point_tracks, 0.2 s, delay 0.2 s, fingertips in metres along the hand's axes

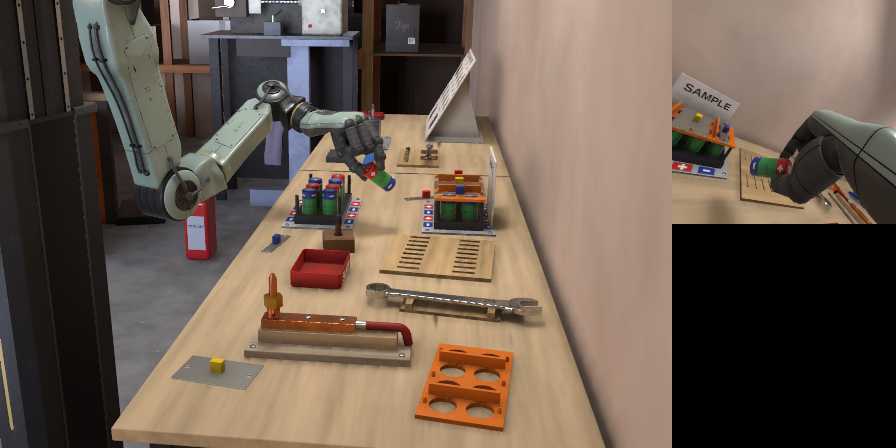R 70 -115 1570, 49 87 -2, 66 -38 -64, 12, tips 19 35 148, 20 79 150, 9 54 76, -13 51 67. Base. Camera 513, 0 -95 -31
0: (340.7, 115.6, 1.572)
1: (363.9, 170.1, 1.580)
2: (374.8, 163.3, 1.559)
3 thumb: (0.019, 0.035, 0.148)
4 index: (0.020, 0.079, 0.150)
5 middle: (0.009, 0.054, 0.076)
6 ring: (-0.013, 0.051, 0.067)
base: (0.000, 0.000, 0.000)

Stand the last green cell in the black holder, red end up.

0: (318.6, 97.8, 1.670)
1: (337.7, 148.7, 1.656)
2: (346.0, 144.6, 1.654)
3 thumb: (0.023, 0.064, 0.139)
4 index: (0.025, 0.052, 0.141)
6 ring: (-0.013, 0.051, 0.068)
base: (0.000, 0.000, -0.001)
